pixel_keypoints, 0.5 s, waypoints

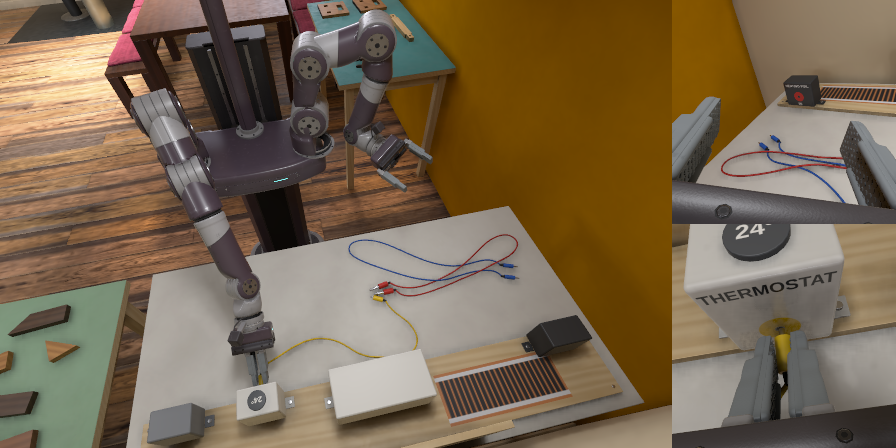R -180 366 788, 18 98 4, -98 18 -9, 13. L 215 -139 897, 68 60 -41, -67 74 -2, 94. Base. Camera 897, -5 -60 -79

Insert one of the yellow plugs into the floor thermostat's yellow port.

R415658494428730492420732493 L545389500564446500591399500 B500500500
